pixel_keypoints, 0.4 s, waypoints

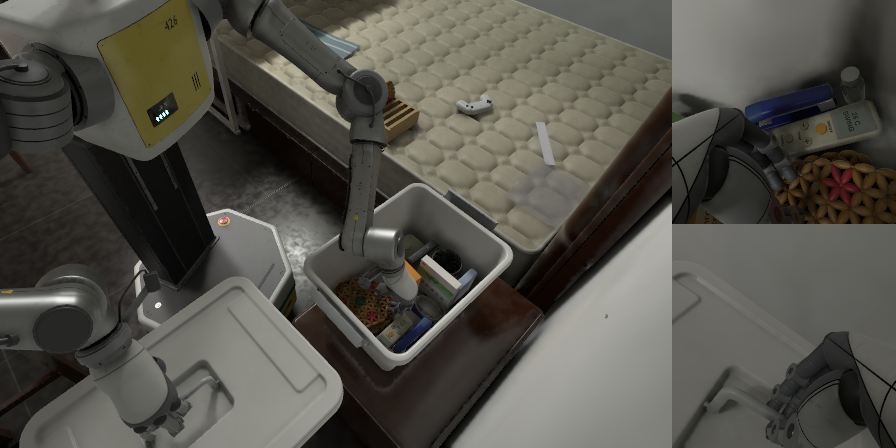R -244 275 598, -1 61 79, 63 62 -47, 3, tips 17 39 134, 27 58 135, 8 59 135, -11 47 60. L 131 205 1033, -30 43 85, -84 -54 -2, 24, tips 15 -31 134, 26 -70 135, 7 -71 136, -11 -43 71. Base. Camera 993, 1 -61 -79

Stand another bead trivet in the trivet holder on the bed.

R310733499336760497341776501t495519493i497490496m499493497r500500500 L581567498542591469552606468t500500500i499506499m500501500r500500500 B500500500
